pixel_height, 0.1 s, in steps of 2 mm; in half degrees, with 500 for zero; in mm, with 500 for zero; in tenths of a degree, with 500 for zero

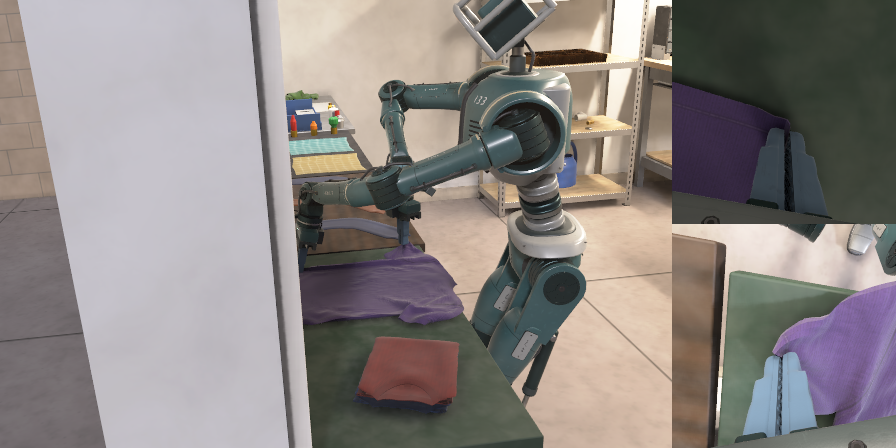R 152 712 1817, 1 100 0, 50 0 -87, 1. L -136 736 1715, -25 97 -3, -15 -1 99, 3. Base. Camera 1555, -2 34 94, 100 5 0

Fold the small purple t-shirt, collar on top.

R403233432500505500499 L298263415500500500497 B500500500
